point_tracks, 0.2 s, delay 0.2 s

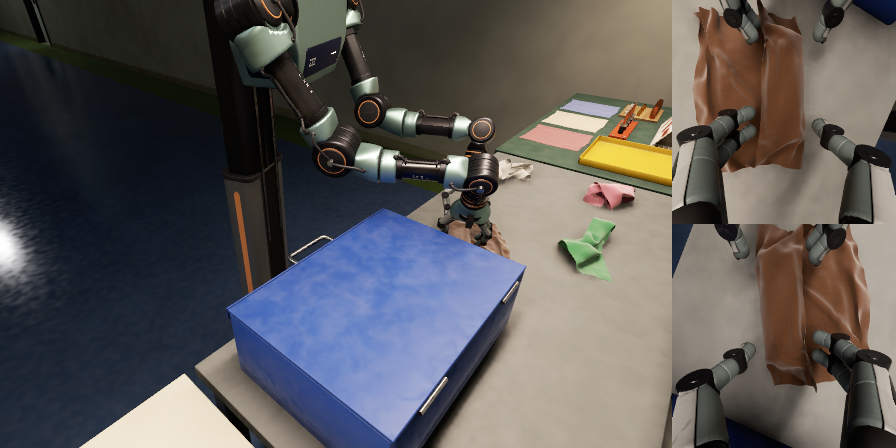R 327 34 1024, 8 59 81, 96 16 -21, 63, tips 0 -41 145, 12 39 147, -12 39 146. L 357 -26 1115, -18 97 15, -96 -21 20, 62, tips 0 40 145, 12 -39 147, -12 -39 146. Base. Camera 1458, 0 -84 -54
0: (470.0, 207.4, 0.927)
1: (444.8, 233.3, 1.032)
2: (477.6, 238.6, 1.015)
3: (0.000, -0.041, 0.145)
4: (0.012, 0.039, 0.147)
5: (-0.012, 0.039, 0.146)
10: (471.2, 171.8, 1.098)
11: (446.5, 210.8, 1.124)
12: (476.2, 216.9, 1.107)
13: (0.000, 0.040, 0.145)
14: (0.012, -0.039, 0.147)
15: (-0.012, -0.039, 0.146)
base: (0.000, 0.000, 0.000)

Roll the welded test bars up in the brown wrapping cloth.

0: (472.9, 207.3, 0.923)
1: (448.8, 234.0, 1.027)
2: (479.6, 238.6, 1.010)
3: (0.000, -0.036, 0.145)
4: (0.012, 0.034, 0.147)
5: (-0.012, 0.034, 0.146)
10: (473.5, 171.5, 1.096)
11: (450.3, 211.1, 1.121)
12: (478.0, 216.3, 1.106)
13: (0.000, 0.035, 0.145)
14: (0.012, -0.034, 0.147)
15: (-0.012, -0.034, 0.146)
